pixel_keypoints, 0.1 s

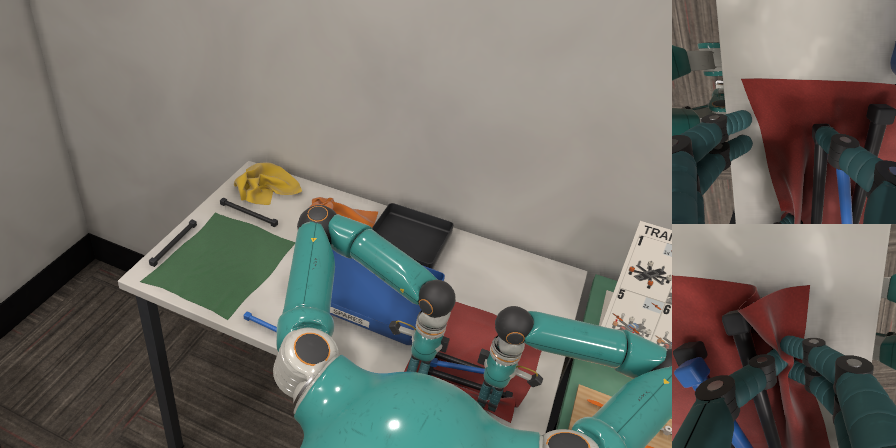R 327 373 1373, -5 77 63, -47 54 -70, 0, tips 0 -4 146, 12 5 147, -12 7 147. L 183 323 1392, -5 77 64, 43 -56 71, 52, tips 0 35 145, 12 -34 146, -12 -34 147. Base. Camera 1163, 5 -77 -64

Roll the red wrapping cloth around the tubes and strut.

R663707500653755500650765500t500527483i500479488m500477488 L591667500590702502577742498t500500500i500500500m500500500 B500500500
